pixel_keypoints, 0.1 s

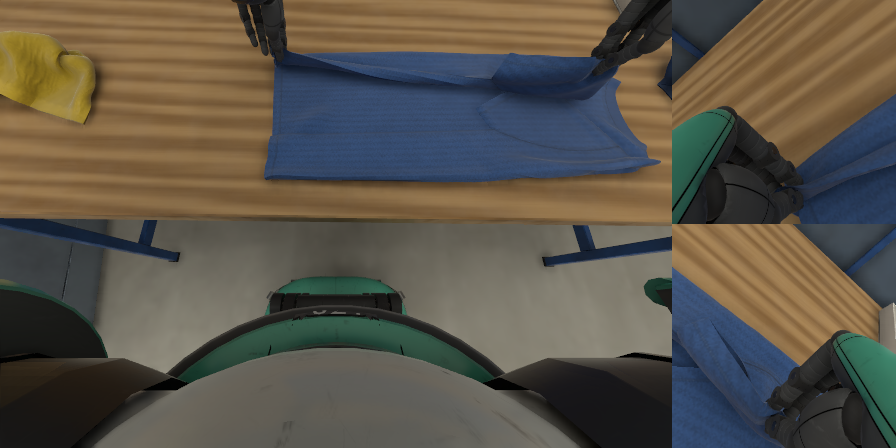R 398 -245 336, 0 28 96, 0 -96 28, 0, tips 15 37 123, 22 49 125, 4 47 126, -12 47 122, -28 49 110. L -106 -326 418, 0 30 96, 0 96 -30, 0, tips 15 -38 124, 21 -51 126, 3 -47 124, -13 -47 122, -28 -49 109. Base. Head 0 58. Camera 352, 0 -29 -96

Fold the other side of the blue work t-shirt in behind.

R868141556755296537751281537t506539478i496477488m501488493r500500500l500500500 L423126511443252508443241508t505458476i497526486m502510494r500500500l500500500 B500500500
